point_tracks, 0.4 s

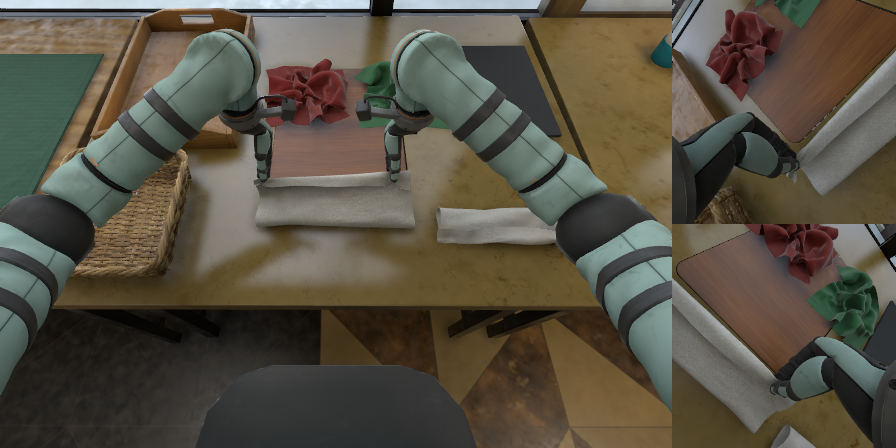R 99 -89 580, 0 87 48, 0 -48 87, 0, tips 10 31 105, 15 42 105, 3 41 105. L -125 -90 581, 0 87 48, 0 48 -87, 0, tips 12 -30 105, 15 -40 105, 4 -40 105. Base. Head 0 52. Camera 542, 0 -46 -89
0: (397.4, 100.8, 0.522)
1: (392.0, 174.6, 0.572)
2: (390.3, 170.6, 0.589)
3: (0.010, 0.031, 0.105)
4: (0.015, 0.042, 0.105)
5: (0.003, 0.041, 0.105)
10: (256.0, 100.3, 0.523)
11: (262.7, 174.2, 0.572)
12: (264.9, 170.2, 0.590)
13: (0.012, -0.030, 0.105)
14: (0.015, -0.040, 0.105)
15: (0.004, -0.040, 0.105)
base: (0.000, 0.000, 0.000)
head: (0.000, 0.899)

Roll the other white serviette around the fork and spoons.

0: (393.9, 103.9, 0.551)
1: (389.4, 174.6, 0.596)
2: (387.8, 171.2, 0.614)
3: (0.014, 0.048, 0.099)
4: (0.017, 0.031, 0.101)
5: (0.004, 0.037, 0.103)
10: (260.0, 103.3, 0.552)
11: (265.5, 174.1, 0.596)
12: (267.6, 170.7, 0.614)
13: (0.014, -0.047, 0.099)
14: (0.016, -0.030, 0.100)
15: (0.004, -0.036, 0.103)
head: (-0.001, 0.899)
